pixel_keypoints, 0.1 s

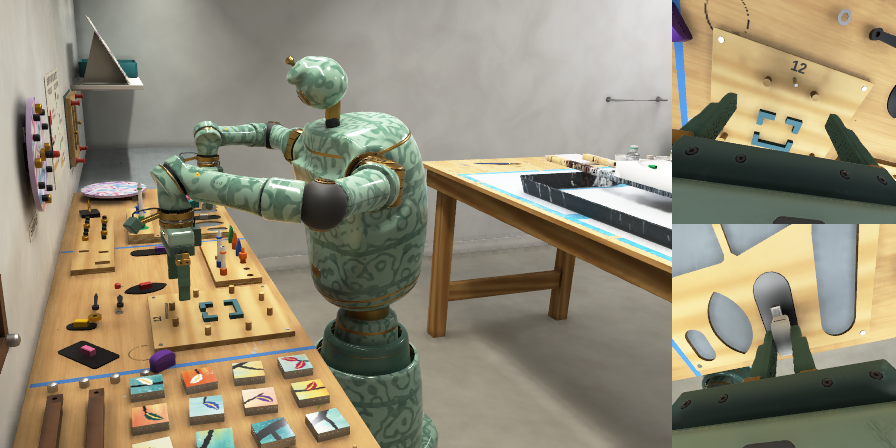R -396 -64 1934, -4 96 29, -32 -29 90, 18. L -311 117 1231, -3 96 28, -40 -27 88, 110. Base. Camera 557, 3 -96 -28

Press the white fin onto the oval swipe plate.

R373414500374471504373470496 L341500500 B500500500
